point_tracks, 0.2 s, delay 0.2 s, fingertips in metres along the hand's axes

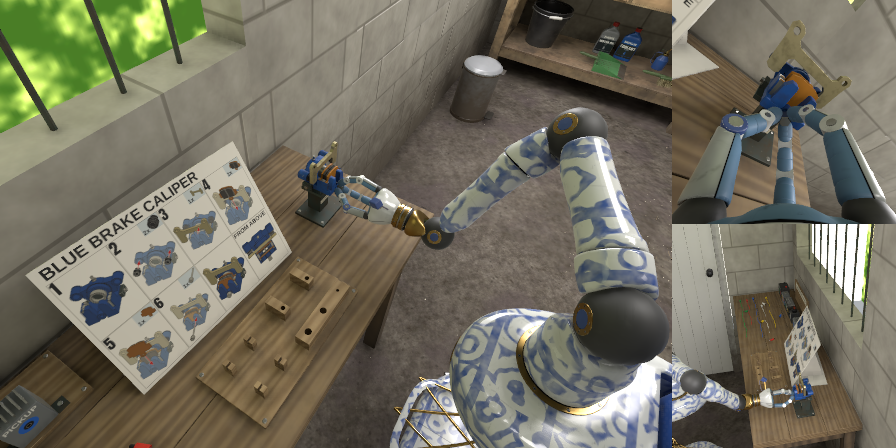R 15 -86 966, -85 -43 31, 52 -74 42, 7, tips 0 -11 146, 10 6 147, -9 7 146. Base. Camera 786, 5 -65 -76
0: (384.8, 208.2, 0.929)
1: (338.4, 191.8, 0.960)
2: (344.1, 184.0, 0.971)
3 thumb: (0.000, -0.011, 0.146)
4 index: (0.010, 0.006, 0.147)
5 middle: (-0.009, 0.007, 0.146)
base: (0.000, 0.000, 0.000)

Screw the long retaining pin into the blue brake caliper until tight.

0: (384.5, 208.0, 0.930)
1: (339.5, 188.0, 0.958)
2: (342.5, 187.9, 0.976)
3 thumb: (-0.002, 0.005, 0.137)
4 index: (-0.010, -0.005, 0.133)
5 middle: (0.007, -0.003, 0.136)
